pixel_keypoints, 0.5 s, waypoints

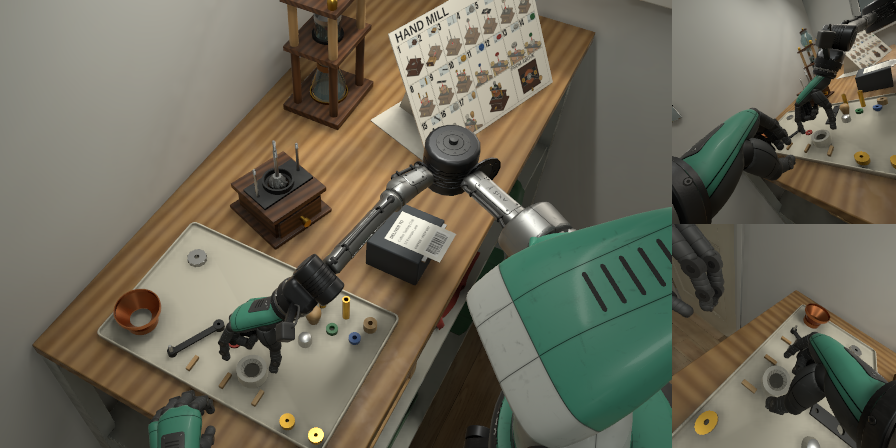R -146 231 1224, -8 82 57, -96 -21 17, 47, tips 15 5 124, 15 89 126, 6 44 74, -10 40 66, -22 39 60. L -194 298 1091, 14 10 99, 21 97 -13, 16, tips 15 -32 124, 21 -62 125, 4 -62 125, -13 -63 122, -28 -65 109. Base. Camera 2004, -1 -63 -78

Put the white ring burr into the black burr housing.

R415633516434718515395703516t500500500i500500500m500500500r500500500l500500500 L344814500374811500369772500t500500500i500500500m500499500r500499500l500501500 B500500500
